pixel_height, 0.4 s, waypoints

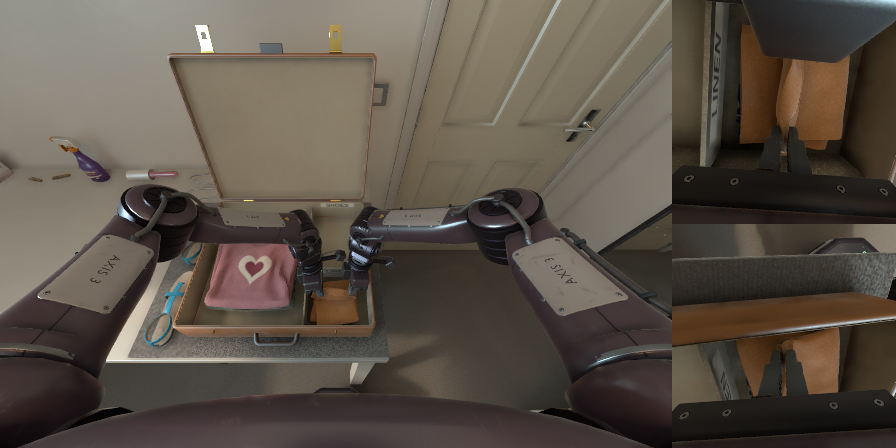R 51 752 327, -13 97 -19, 5 -19 -98, 5. L -50 752 322, 15 97 -17, 5 -18 -98, 6. Base. Head 0 52. Camera 826, 0 79 62, 100 0 0

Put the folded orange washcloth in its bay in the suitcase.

R351288070500500500502 L319289069500500500500 B500500500 E500500
